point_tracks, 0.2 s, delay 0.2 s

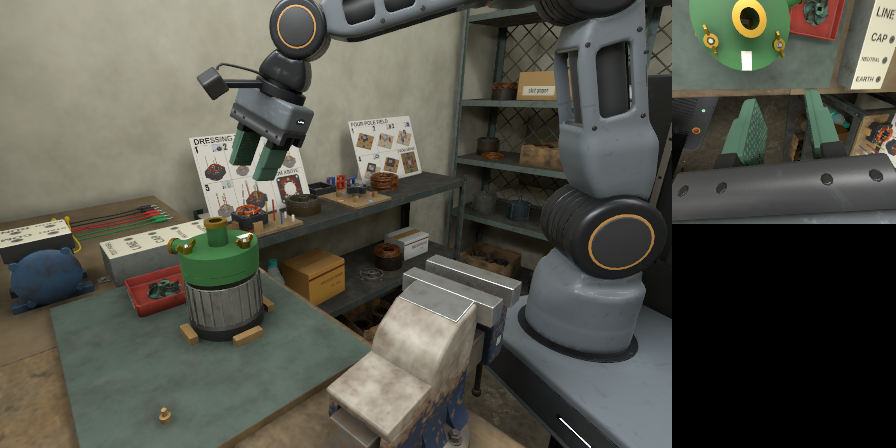R -119 -86 547, -40 85 35, -78 -52 36, 37. Base. Camera 1259, -2 -94 -34
0: (282.2, 82.4, 0.505)
1: (267.2, 172.8, 0.536)
2: (239.3, 154.5, 0.557)
base: (0.000, 0.000, 0.000)

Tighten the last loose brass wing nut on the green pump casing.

0: (327.3, 57.5, 0.512)
1: (320.9, 156.9, 0.537)
2: (265.0, 119.5, 0.575)
